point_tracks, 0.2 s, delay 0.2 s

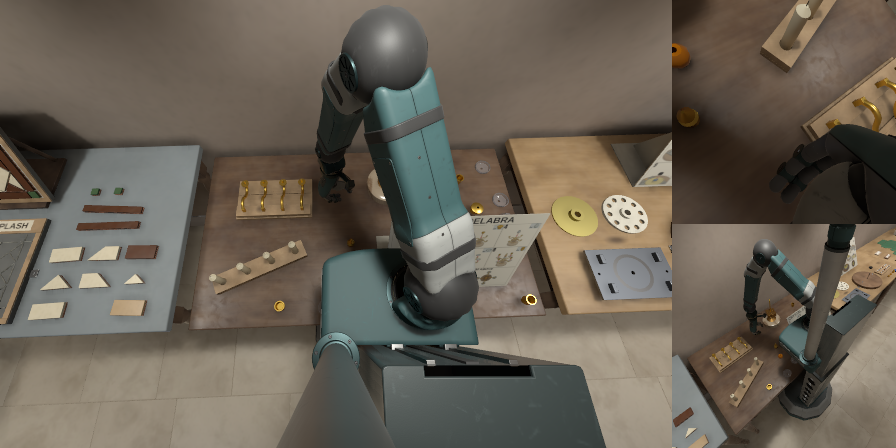R 24 -100 870, 58 15 80, -77 40 49, 30, tips 15 24 124, 23 69 125, 7 70 126. Base. Head 0 69. Camera 898, 0 -36 -93
0: (319.3, 183.1, 0.774)
1: (348.2, 189.5, 0.857)
2: (336.3, 196.4, 0.882)
3: (0.015, 0.024, 0.124)
4: (0.023, 0.069, 0.125)
5: (0.007, 0.070, 0.126)
base: (0.000, 0.000, 0.000)
head: (0.000, 1.200)

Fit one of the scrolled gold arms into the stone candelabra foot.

0: (289.4, 174.8, 0.798)
1: (321.0, 189.1, 0.871)
2: (309.7, 192.7, 0.900)
3: (0.015, 0.023, 0.124)
5: (0.007, 0.069, 0.126)
head: (0.000, 1.198)
